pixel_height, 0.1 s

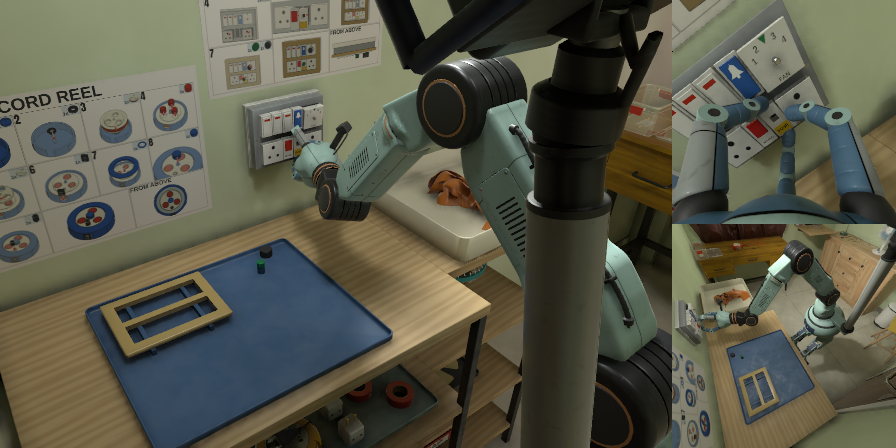R -62 480 1093, -33 0 95, 44 88 15, 31, tips 0 -28 145, 9 5 140, -24 22 146. Base. Camera 663, 1 53 85, 100 -1 0

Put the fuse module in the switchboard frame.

R304145180500501499499t500499501i501501500m499501501 B500500500
